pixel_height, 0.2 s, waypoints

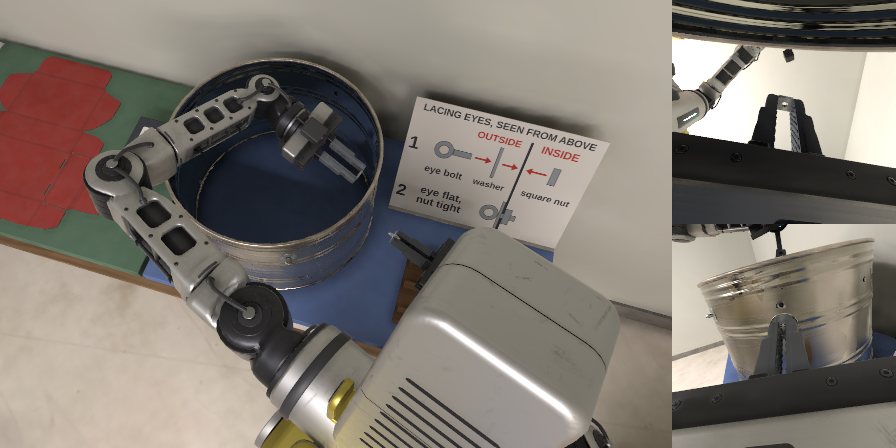R 132 924 378, -81 -14 56, 57 0 82, 6. L 39 786 455, 78 27 -56, 61 -15 78, 16. Base. Camera 1117, 1 91 41, 100 -1 0

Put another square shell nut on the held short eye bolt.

R399240193500500500494 L341172311457491515484 B500500500
